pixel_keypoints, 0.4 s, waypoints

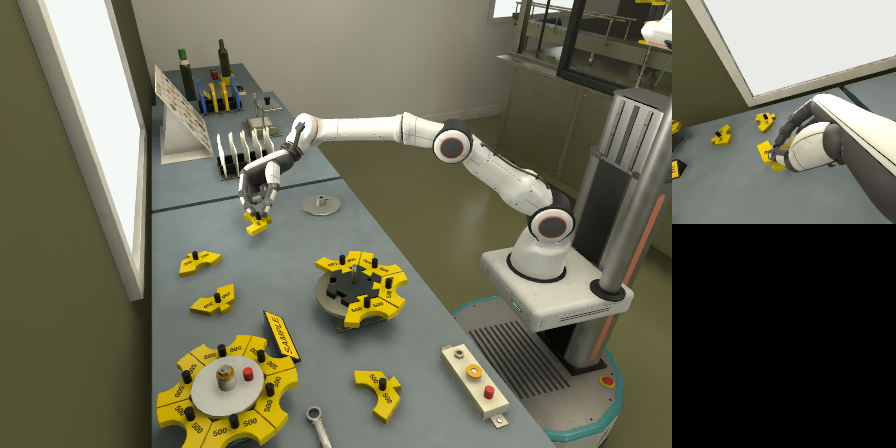R -209 -35 1213, 2 95 -31, -100 2 1, 0, tips 32 53 178, 31 82 175, 8 57 91, -14 53 83, -30 53 77. Camera 700, -3 -84 -55

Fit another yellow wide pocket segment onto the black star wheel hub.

R435431395445496394437498391t502516495i499488495m500500500r501500501l501500500
